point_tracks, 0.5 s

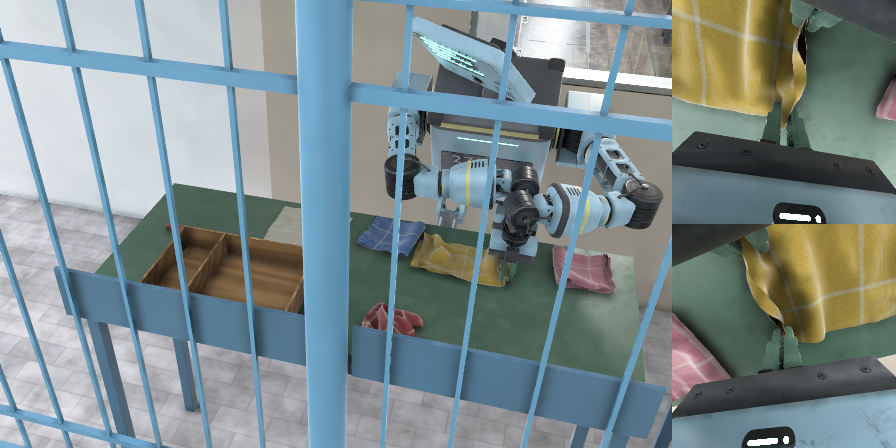R 460 73 1885, -5 83 56, -94 -23 25, 3. L 434 130 1805, -2 79 61, 96 18 -20, 9. Base. Camera 1170, 0 -82 -58
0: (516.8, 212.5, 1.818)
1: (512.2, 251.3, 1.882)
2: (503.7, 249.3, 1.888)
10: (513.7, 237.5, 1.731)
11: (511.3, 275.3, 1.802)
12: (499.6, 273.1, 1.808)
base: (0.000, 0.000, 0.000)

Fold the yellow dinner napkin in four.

0: (507.4, 199.7, 1.808)
1: (504.7, 239.4, 1.870)
2: (497.1, 238.0, 1.875)
10: (505.0, 224.5, 1.719)
11: (503.1, 263.2, 1.789)
12: (492.8, 261.4, 1.794)
base: (0.000, 0.000, 0.001)
